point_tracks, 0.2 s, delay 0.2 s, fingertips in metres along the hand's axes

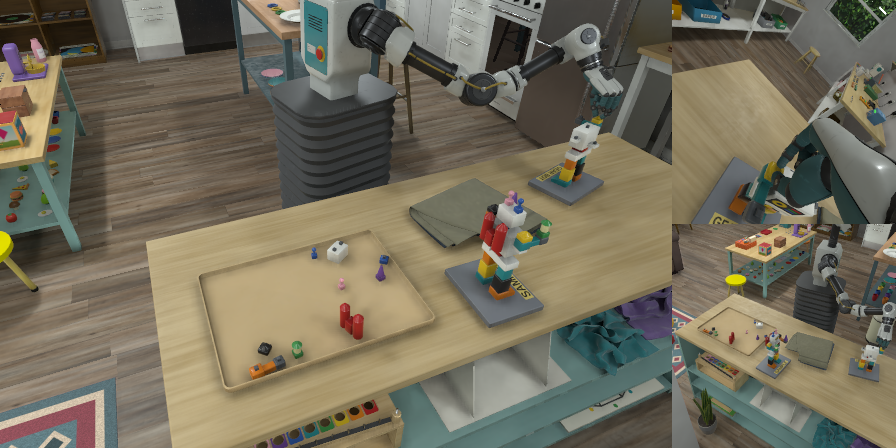R 777 -323 1376, 3 79 61, 61 47 -64, 0, tips 16 36 122, 17 56 124, 6 43 71, -10 41 63, -22 40 57. Base. Camera 833, -1 -79 -62
0: (612.2, 73.2, 1.303)
1: (595.4, 112.4, 1.382)
2: (602.0, 114.6, 1.369)
3 thumb: (0.016, 0.036, 0.122)
4 index: (0.017, 0.056, 0.124)
5 middle: (0.006, 0.043, 0.071)
6 ring: (-0.010, 0.041, 0.063)
7 little: (-0.022, 0.040, 0.057)
base: (0.000, 0.000, 0.000)

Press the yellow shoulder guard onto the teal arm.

0: (613.0, 74.0, 1.304)
1: (595.2, 113.1, 1.383)
2: (601.7, 115.4, 1.370)
3 thumb: (0.016, 0.038, 0.122)
4 index: (0.016, 0.055, 0.124)
7 little: (-0.021, 0.040, 0.058)
